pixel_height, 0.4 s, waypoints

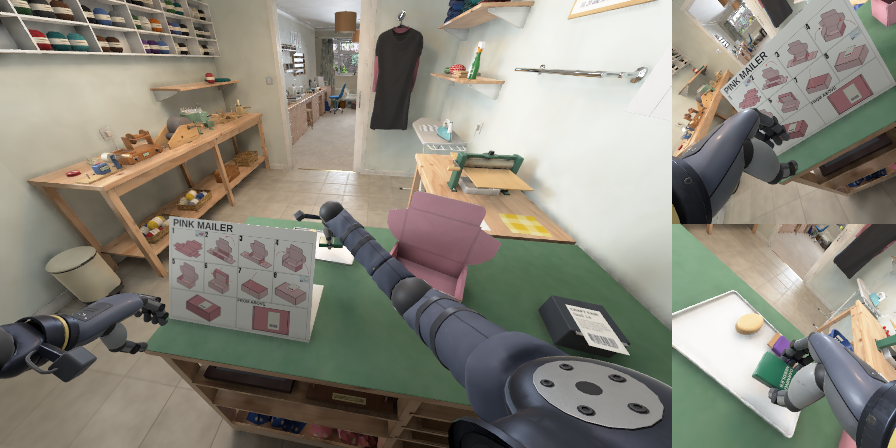R -21 549 647, 0 100 1, 5 -1 100, 40, tips 15 17 124, 21 72 126, 4 72 125, -13 71 121, -28 68 109. L -366 433 231, 2 99 14, -14 14 -98, 33, tips 15 -23 125, 21 -71 125, 4 -71 125, -13 -71 121, -27 -74 109. Base. Head -26 36. Camera 614, 0 59 81, 100 0 0

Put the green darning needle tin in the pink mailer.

R368241108499526500486t501518497i500490498m500495499r500497499l500500500 L150331181500500500501t500500500i500501500m500500500r500501500l500501500 B500500500
